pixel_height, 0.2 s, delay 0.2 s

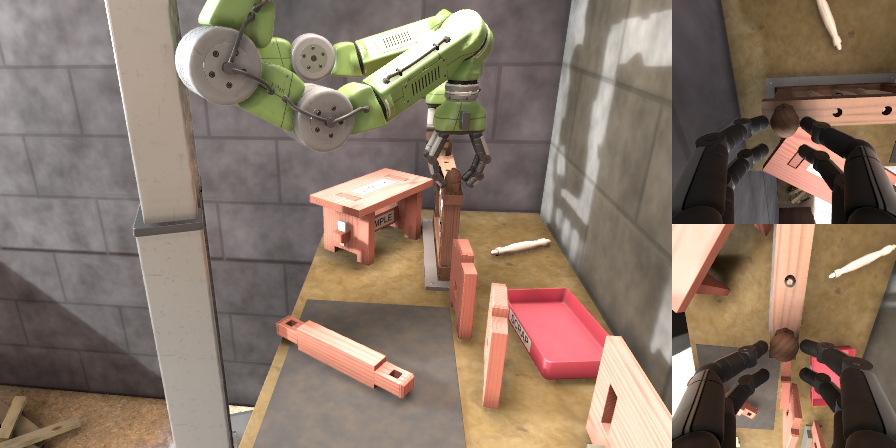R 223 301 936, 0 100 0, 100 0 -2, 34, tips 18 -25 147, 18 26 147, -18 26 147, -18 -26 147. L 244 300 1227, -1 100 0, -20 0 -98, 34, tips 18 25 147, 18 -25 147, -18 -26 147, -18 25 147. Base. Camera 534, -1 39 92, 100 2 0

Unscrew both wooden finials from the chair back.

R455177232500497500480t500513496i500483495m500482495r500518495 L437142231500498500495t500498500i500503500m500509500r500492500 B500500500
